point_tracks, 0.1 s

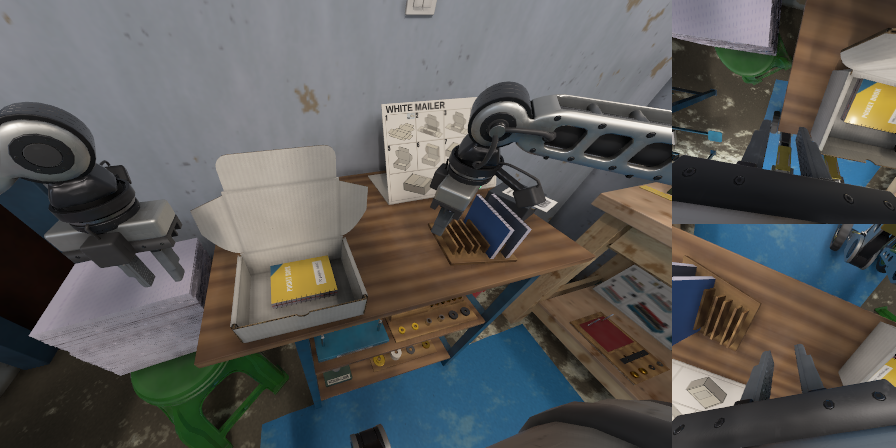R 209 -2 440, 3 64 77, -65 60 -47, 28. L -272 79 350, 0 75 67, 97 -16 18, 33. Base. Head -15 42. Camera 1286, 0 -74 -67
0: (467.3, 172.3, 0.348)
1: (446.6, 214.9, 0.451)
2: (436.2, 229.5, 0.428)
10: (109.0, 214.6, 0.270)
11: (179.2, 270.5, 0.354)
12: (141.7, 277.2, 0.345)
base: (0.000, 0.000, 0.000)
head: (-0.260, 0.733)

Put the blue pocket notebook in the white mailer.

0: (490.4, 159.7, 0.370)
1: (469.3, 206.3, 0.467)
2: (455.4, 216.6, 0.449)
10: (109.3, 214.6, 0.270)
11: (179.3, 270.4, 0.355)
12: (141.9, 277.2, 0.345)
